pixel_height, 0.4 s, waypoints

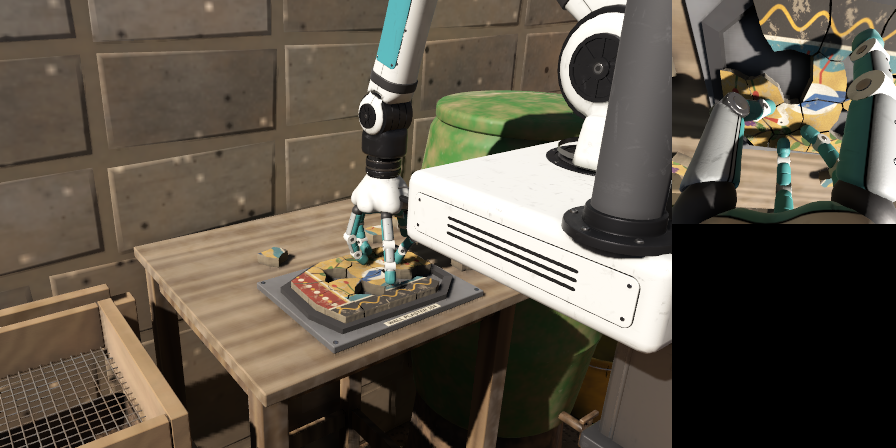R 83 440 956, 0 100 0, -98 0 22, 46, tips 0 -30 147, 102 -33 138, 17 25 147, -19 25 147, -101 -33 138. Base. Camera 488, 0 37 93, 100 -1 0

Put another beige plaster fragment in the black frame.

R385245061501501500517t500491500i509497493m506507500r495508500l490497493 B501500500
